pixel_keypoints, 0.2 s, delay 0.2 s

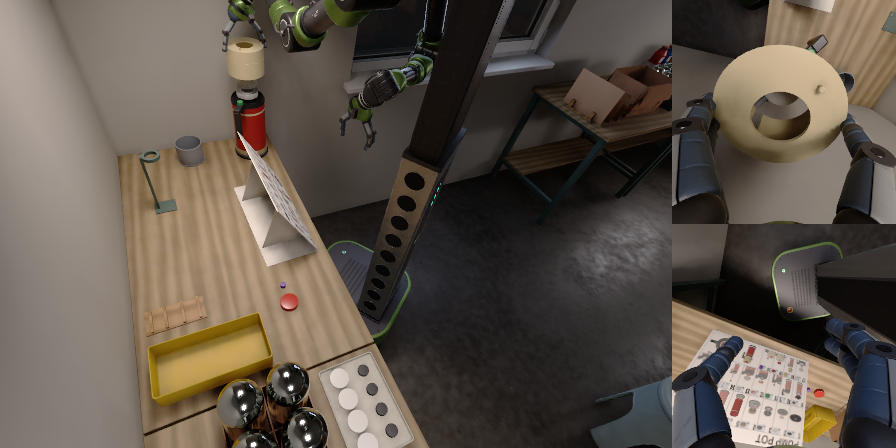R 69 -306 1286, -11 66 74, 81 50 -32, 92, tips 0 -55 146, 12 54 147, -12 54 147. L -336 -649 1304, -11 66 74, -85 32 -42, 126, tips 0 70 145, 12 -76 145, -12 -76 145. Base. Camera 1041, 11 -66 -74

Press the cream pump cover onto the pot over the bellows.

R523326500505361501532382499t500500500i500500500m500500500 L405190514389247515424240511t500449502i500547507m500545507 B500500500
